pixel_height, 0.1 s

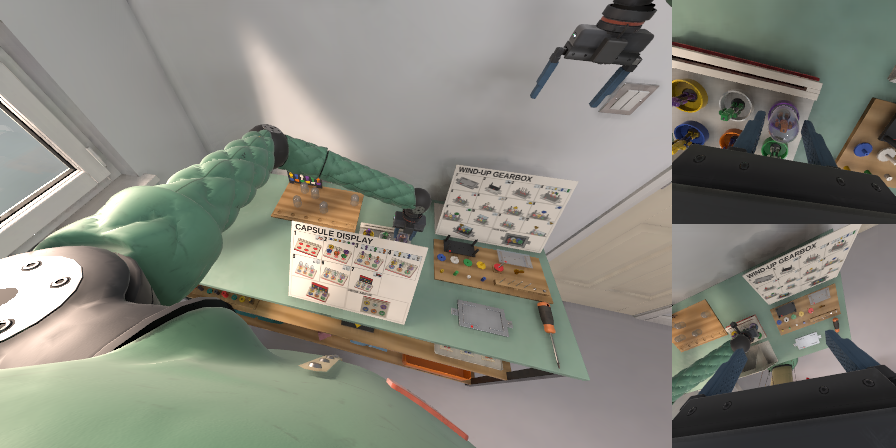R 527 245 557, 0 100 0, 93 0 -38, 110. L 269 777 534, 0 100 1, 98 0 -22, 51. Base. Head 22 52. Camera 838, 0 79 61, 100 1 0

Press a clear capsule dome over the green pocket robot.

R564095593500500500500 L403231087500500500500
